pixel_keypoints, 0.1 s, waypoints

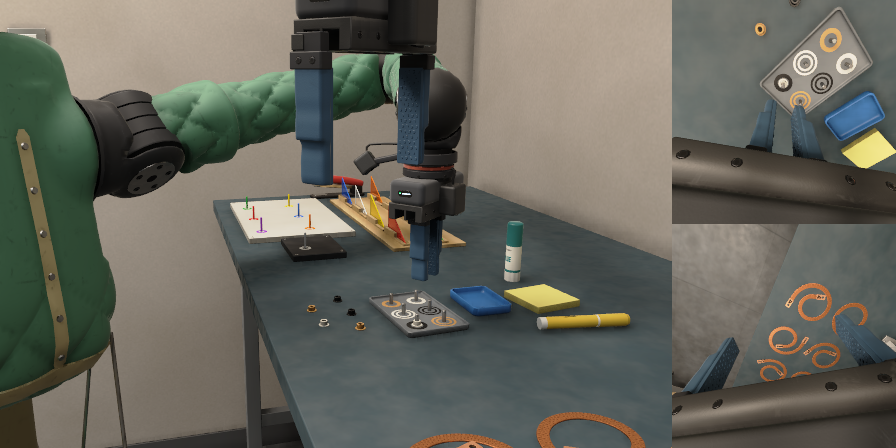R 24 -49 462, 0 97 24, 60 -19 78, 110. L 116 57 821, 0 97 24, 60 -19 78, 18. Camera 1135, 0 -97 -24

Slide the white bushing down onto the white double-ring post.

R533141499475413499575384499 L590436500594567499579578499
